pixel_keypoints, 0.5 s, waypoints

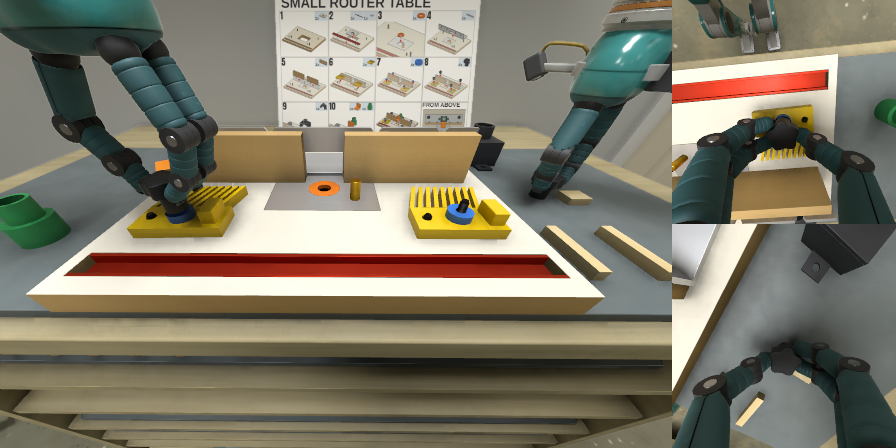R 283 -64 297, 0 79 62, 79 -38 49, 22, tips 0 -21 145, 12 18 146, -12 19 147. L -152 -40 195, 0 79 61, -99 -9 12, 22, tips 0 21 145, 12 -20 147, -12 -19 146. Base. Head 0 38. Camera 178, 0 -79 -62

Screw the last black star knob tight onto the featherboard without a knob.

R824142273730374335726364337t500518493i500488496m500485495 L221134501327420536325440462t500482493i500516494m500515495 B500500500
